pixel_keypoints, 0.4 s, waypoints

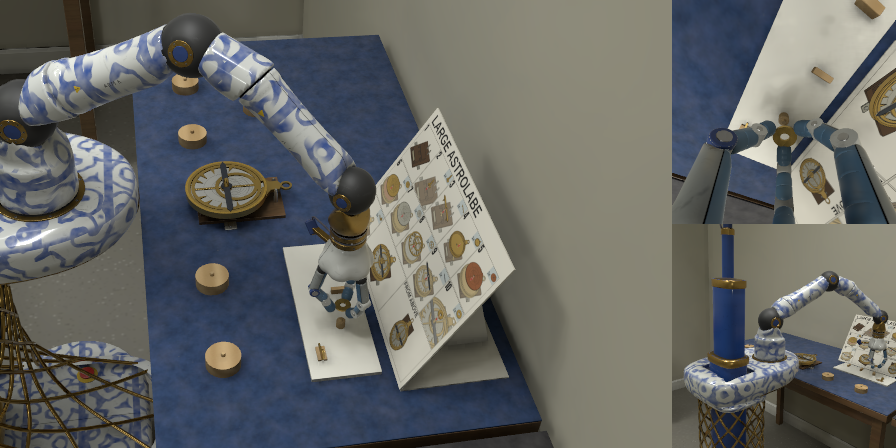R 11 136 1645, -5 75 66, 98 -8 17, 24, tips 0 -20 146, 18 11 146, -17 10 146. Base. Camera 1266, 6 -74 -67

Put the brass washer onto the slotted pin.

R506531502493608503509606501t500503499i498497499m503498499 B500500500
